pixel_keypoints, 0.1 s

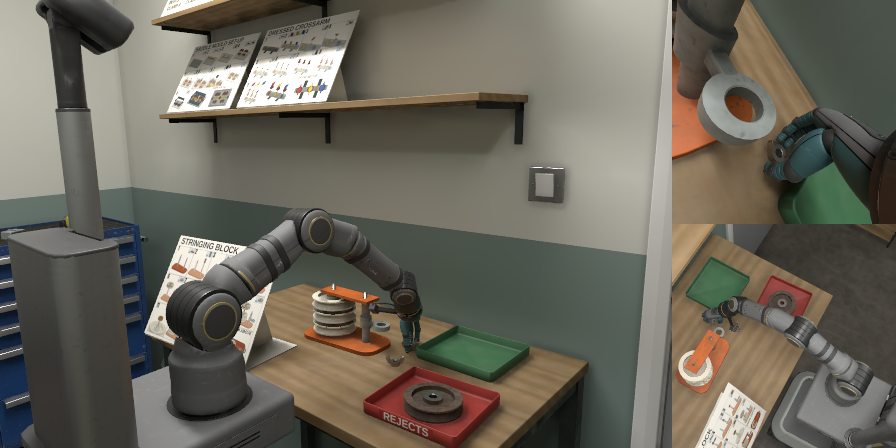R 192 315 1365, 2 98 18, 40 -18 90, 32, tips 12 17 105, 18 61 105, 3 62 105. Base. Camera 574, -2 -98 -18

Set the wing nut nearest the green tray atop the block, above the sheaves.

R572614500570684503574675497t500505500i500495500m500496500 B500500500
